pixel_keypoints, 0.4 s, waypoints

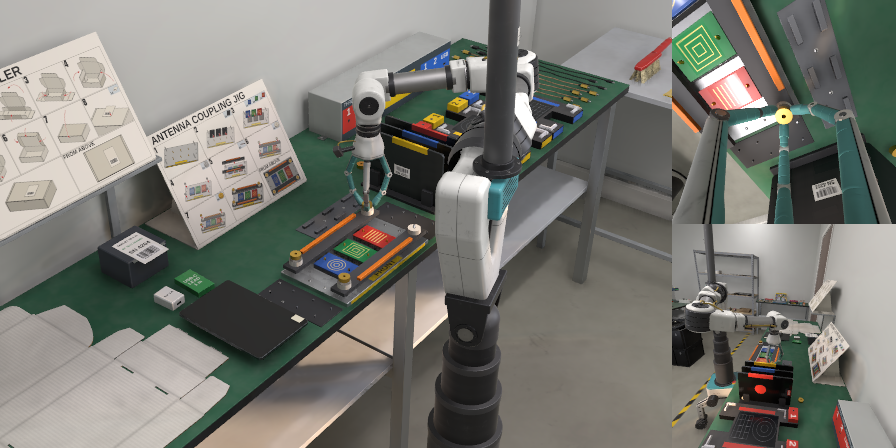R 79 -51 2471, 1 84 55, 9 -54 83, 21, tips 0 -17 199, 15 8 198, -15 9 199. Base. Camera 1368, 0 -84 -55

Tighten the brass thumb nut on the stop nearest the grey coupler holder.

R531407500525471505535467495t500507498i490494497m509492496 B500501500
